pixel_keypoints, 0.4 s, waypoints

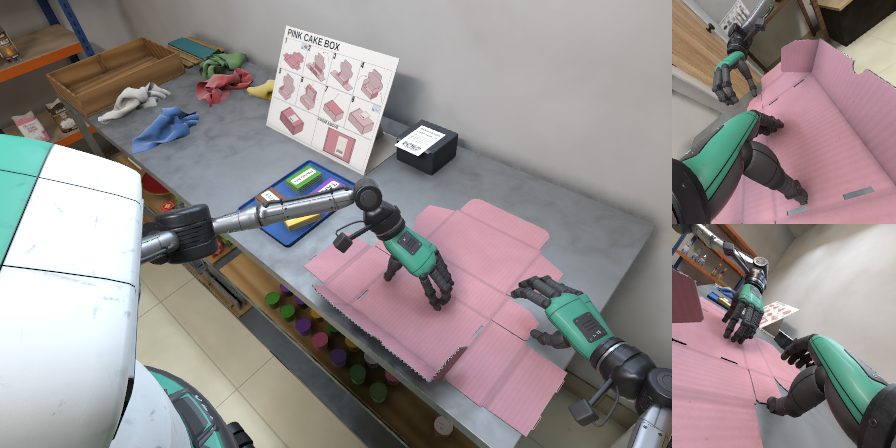R 341 159 743, -20 10 97, -37 -93 2, 62, tips 14 8 124, 21 85 125, 4 86 125, -12 86 122, -28 88 110. L 153 131 834, 13 70 70, -77 -37 52, 96, tips 15 13 123, 21 -104 125, 3 -106 124, -13 -107 122, -28 -105 102. Base. Camera 1510, -10 -70 -71

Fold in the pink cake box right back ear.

R738630496696655497677586497t500497500i500500500m500500500r500500500 L575547518550584515598626519t500498500i500499500m500500502l500500500 B500500500
